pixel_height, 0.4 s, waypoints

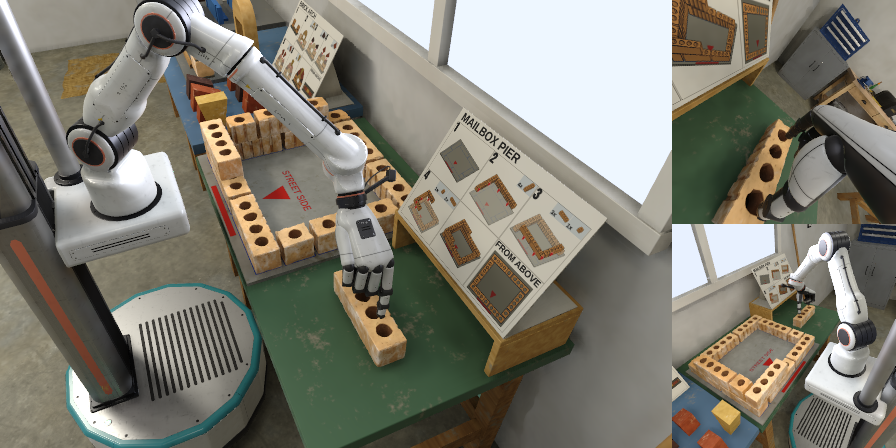R 57 846 722, -10 99 -3, 40 2 -92, 87, tips 21 -8 176, 21 140 178, 9 62 105, -14 57 94, -30 56 84. Base. Camera 961, -1 67 74, 100 1 0

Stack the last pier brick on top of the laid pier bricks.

R371292106499500499499t500500500m499501499r500500499l500500500 B500500500
